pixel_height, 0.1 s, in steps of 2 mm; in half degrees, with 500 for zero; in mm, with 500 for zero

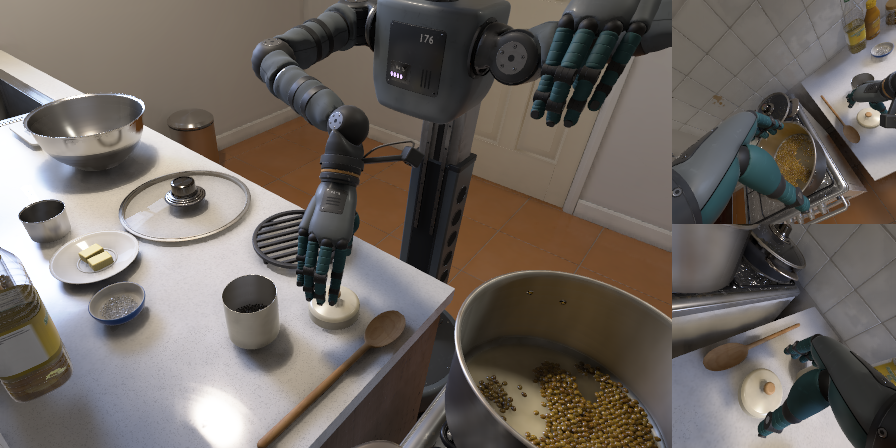R 13 483 528, 0 100 -3, -24 -3 -97, 96, tips 15 -12 123, 21 104 125, 4 106 126, -13 107 121, -28 101 104. L 256 183 495, 0 100 0, 65 0 76, 96, tips 15 12 123, 21 -106 124, 4 -106 125, -13 -107 122, -28 -104 102. Camera 1418, 1 59 80, 100 -2 0

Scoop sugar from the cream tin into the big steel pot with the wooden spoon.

R337271468t500500500i500502500m500500500r500500500l499503498 L563094618500500500500i499500500m500508500r500504500
